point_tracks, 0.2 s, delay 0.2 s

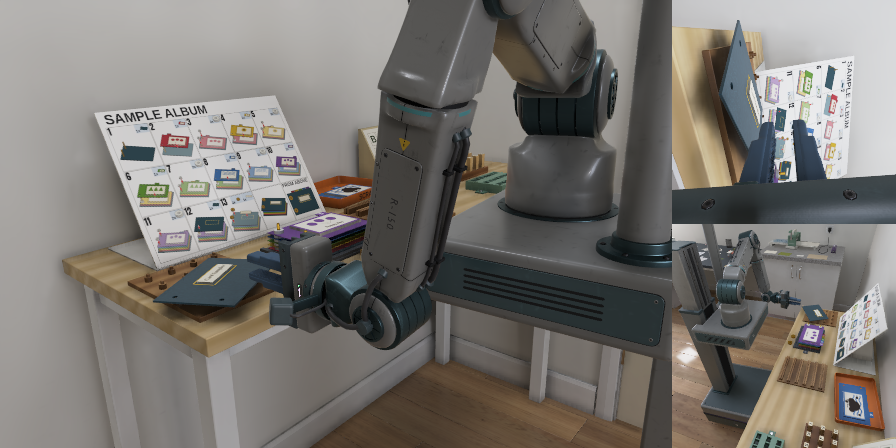R -104 58 732, -73 -15 67, -7 -96 -28, 15. Base. Camera 338, -4 -96 -29
0: (321.0, 285.7, 0.651)
1: (259.3, 277.5, 0.737)
2: (256.6, 253.6, 0.727)
base: (0.000, 0.000, 0.000)

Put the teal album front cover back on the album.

0: (323.3, 321.9, 0.665)
1: (262.6, 309.8, 0.751)
2: (259.9, 286.8, 0.741)
